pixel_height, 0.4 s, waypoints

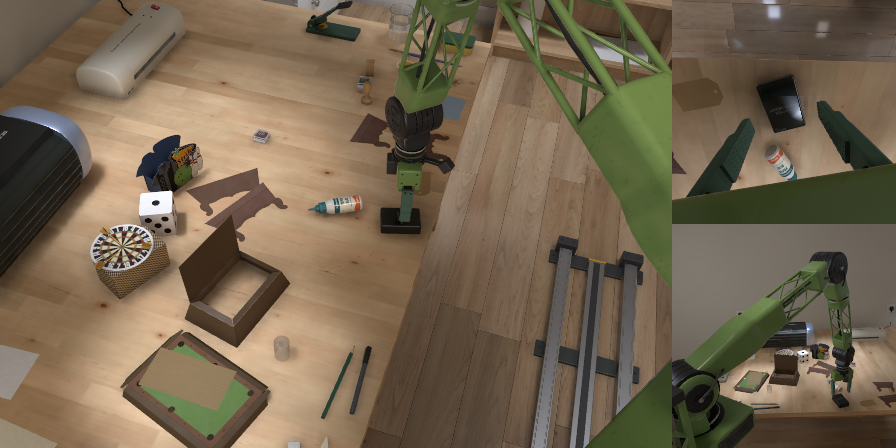R 167 1070 1067, 1 100 -2, -5 -2 -100, 84. Camera 1146, 1 73 68, 100 -1 0

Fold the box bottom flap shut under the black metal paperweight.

R402203062501500500500
